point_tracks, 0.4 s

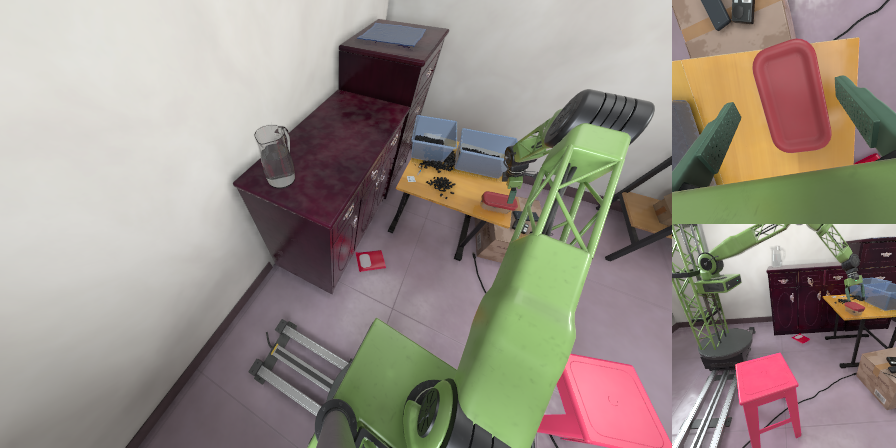R 852 -157 1097, 40 53 75, -31 84 -44, 104. Base. Camera 1449, 0 -58 -81
0: (513.9, 174.0, 1.007)
1: (508.5, 181.4, 1.124)
2: (509.3, 201.1, 1.070)
base: (0.000, 0.000, 0.000)

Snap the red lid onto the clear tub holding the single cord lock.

0: (517.8, 167.2, 0.976)
1: (511.8, 175.6, 1.093)
2: (512.9, 195.6, 1.039)
